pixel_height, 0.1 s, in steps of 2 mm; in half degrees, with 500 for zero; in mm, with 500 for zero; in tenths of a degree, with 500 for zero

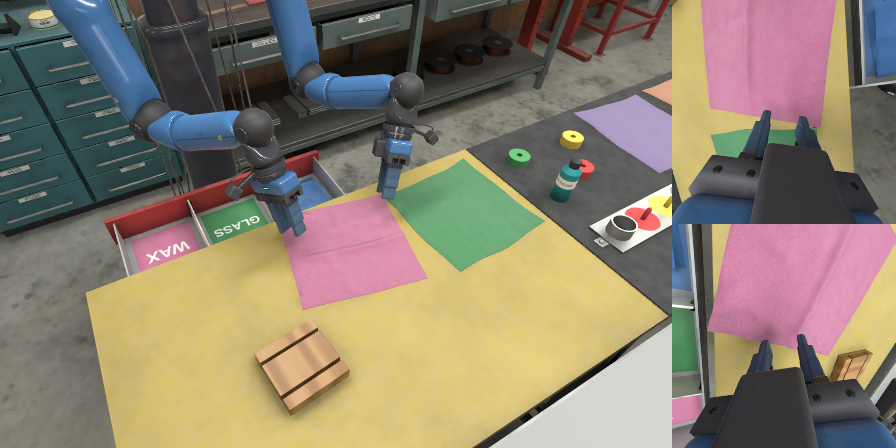R -92 689 637, 27 92 -29, 74 -39 -54, 37. L 117 690 752, -15 88 -44, -15 42 90, 37. Base. Camera 1564, 0 73 68, 100 0 0

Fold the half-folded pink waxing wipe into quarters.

R296233438521514501500 L388197439517487507500 B500500500
